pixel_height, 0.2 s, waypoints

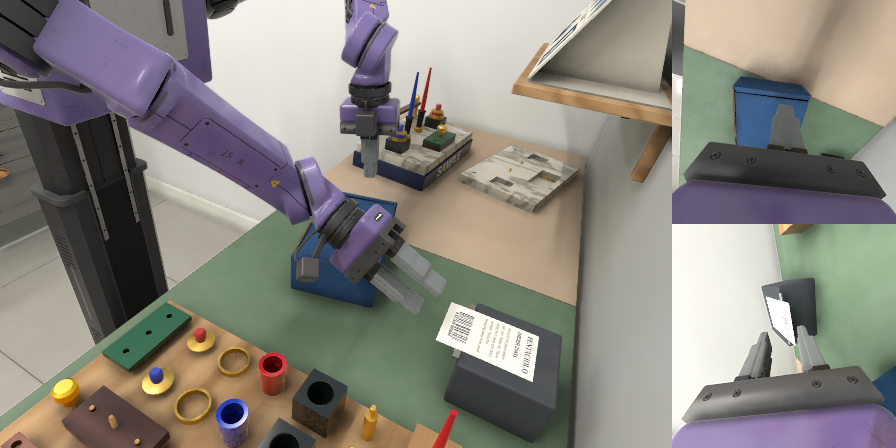R 142 361 380, 80 42 -43, -37 91 20, 38. L 90 330 666, 13 99 -3, 96 -14 -25, 0. Base. Camera 466, 4 57 82, 100 -8 0

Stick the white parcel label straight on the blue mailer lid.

R424294104500500500500 L370168136500500500501 B500500500
